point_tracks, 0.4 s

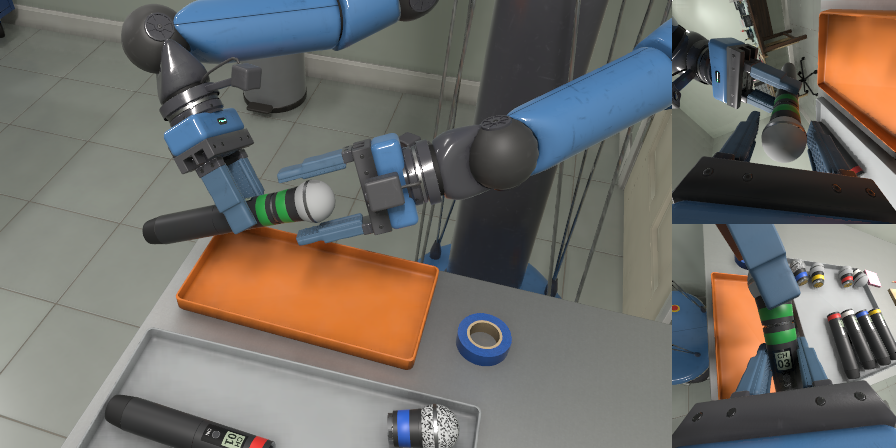R -98 -10 747, 46 88 7, -33 25 -91, 35. L -40 -21 717, -96 24 14, 27 92 28, 62. Camera 645, 0 -71 -70
0: (199.3, 120.5, 0.738)
1: (260.1, 208.6, 0.772)
2: (238.2, 220.0, 0.722)
10: (404.9, 176.9, 0.700)
11: (308.9, 238.2, 0.728)
12: (287.6, 168.7, 0.705)

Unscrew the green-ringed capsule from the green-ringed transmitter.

0: (199.2, 119.7, 0.738)
1: (258.2, 208.8, 0.767)
2: (240.1, 218.2, 0.726)
10: (406.8, 190.3, 0.701)
11: (299.6, 238.2, 0.707)
12: (295.7, 166.2, 0.726)
